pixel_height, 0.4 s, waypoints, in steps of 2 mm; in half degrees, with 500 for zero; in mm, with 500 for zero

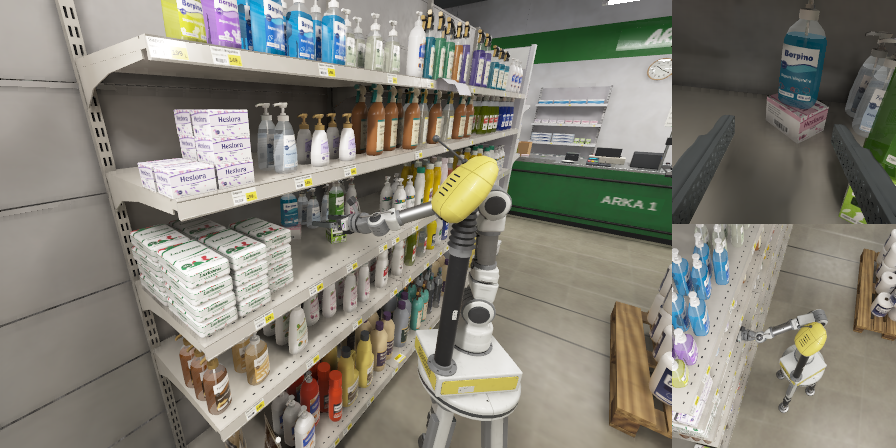R -48 399 1088, -78 17 61, 62 0 79, 80. Camera 1553, 0 36 93, 100 0 0

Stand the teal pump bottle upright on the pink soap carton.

R342227574499512499500
